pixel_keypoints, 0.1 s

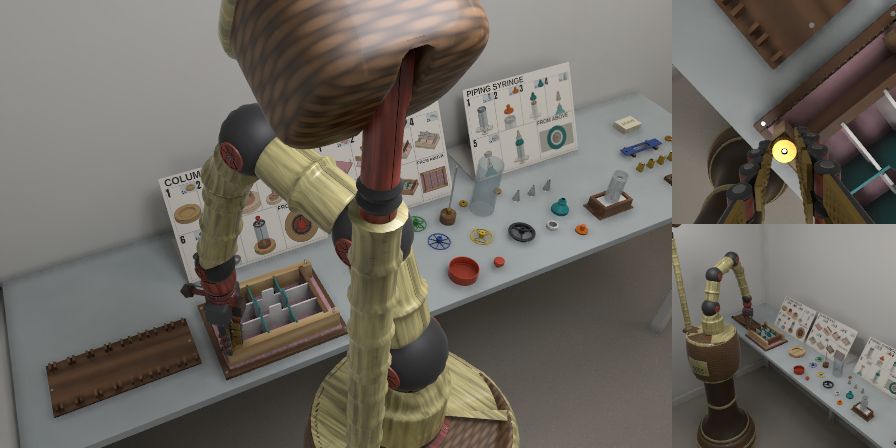R -247 278 1467, 0 72 69, 22 -68 70, 23. Base. Camera 1317, 0 -72 -69

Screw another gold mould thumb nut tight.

R388628500391682503398667497 B500500500
